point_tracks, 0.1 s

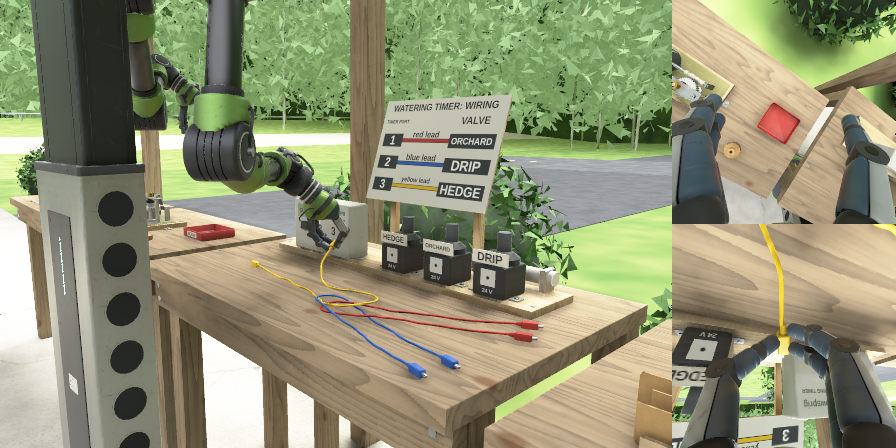R -10 47 1362, 23 77 59, -90 -6 43, 7, tips 0 -13 144, 12 12 147, -12 11 146. L -475 -347 1916, 27 80 53, 93 -7 -37, 126, tips 0 75 145, 12 -74 147, -12 -74 147. Base. Camera 373, -1 -98 -17
0: (319.2, 203.7, 1.291)
1: (335.8, 242.1, 1.356)
2: (326.0, 241.3, 1.368)
3: (0.000, -0.013, 0.144)
4: (0.012, 0.012, 0.147)
5: (-0.012, 0.011, 0.146)
10: (186.3, 93.2, 1.852)
11: (218.0, 122.0, 1.889)
12: (183.4, 127.5, 1.943)
13: (0.000, 0.075, 0.145)
14: (0.012, -0.074, 0.147)
15: (-0.012, -0.074, 0.147)
base: (0.000, 0.000, 0.000)

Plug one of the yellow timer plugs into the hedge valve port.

0: (342.4, 202.8, 1.273)
1: (354.4, 247.2, 1.321)
2: (347.9, 245.7, 1.334)
3: (0.000, 0.010, 0.132)
4: (0.012, -0.009, 0.137)
5: (-0.012, -0.009, 0.137)
10: (186.5, 93.3, 1.852)
11: (218.1, 122.1, 1.889)
12: (183.5, 127.6, 1.943)
